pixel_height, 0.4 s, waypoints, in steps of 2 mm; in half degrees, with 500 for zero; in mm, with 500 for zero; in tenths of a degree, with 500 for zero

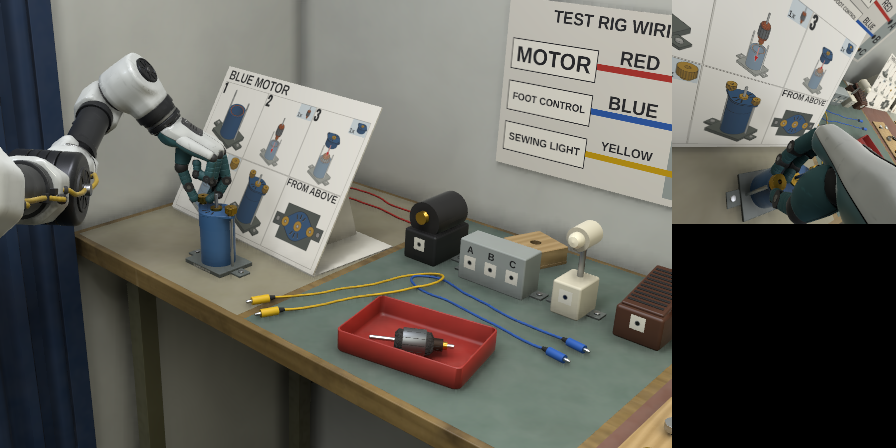R -214 499 1355, 0 100 0, 99 0 13, 11, tips 14 32 124, 25 59 126, 6 58 125, -10 41 57, -21 40 52. Base. Camera 1477, 1 38 93, 100 -2 0

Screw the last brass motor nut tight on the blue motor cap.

R202192490499511500504t500497500i500503500m500503500r500500501l500500500 B500500500
